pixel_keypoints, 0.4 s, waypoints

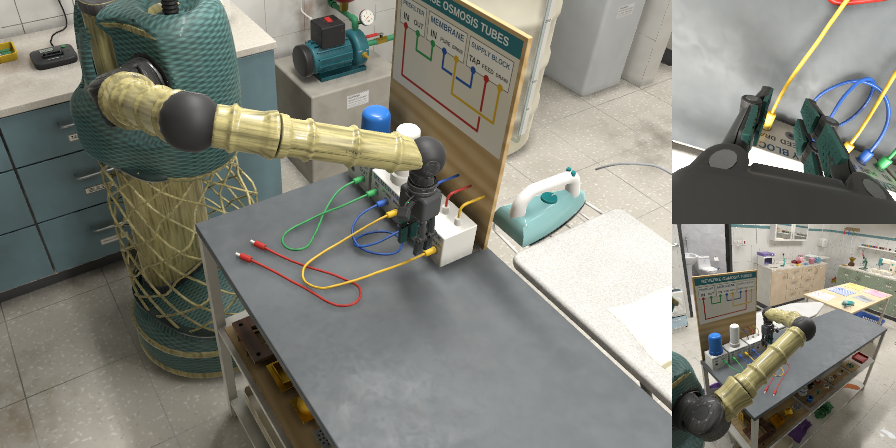R 183 35 1521, -1 75 66, -61 -53 59, 40. Camera 1122, 1 -75 -66

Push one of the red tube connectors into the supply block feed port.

R552439487560506492537494483
